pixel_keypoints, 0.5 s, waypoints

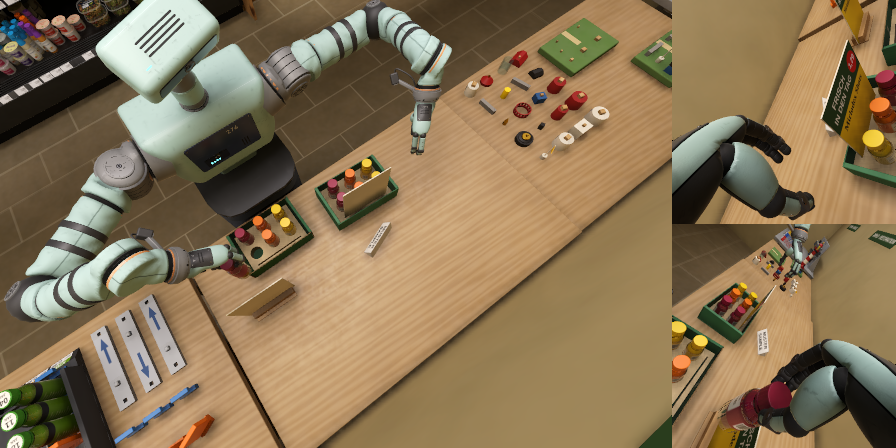R -232 84 654, 7 33 94, 94 -33 4, 22, tips 13 18 105, 18 53 106, 4 53 106. L 211 -224 817, 6 32 95, 1 -95 32, 45, tips 12 -10 104, 17 -68 106, 4 -68 105. Base. Camera 956, -6 -32 -95

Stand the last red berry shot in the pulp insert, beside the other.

R369488667386518640396507643t501519495i499489496m500493497 L586331500575358502577393499t500500500i500500500m500500500 B500500500
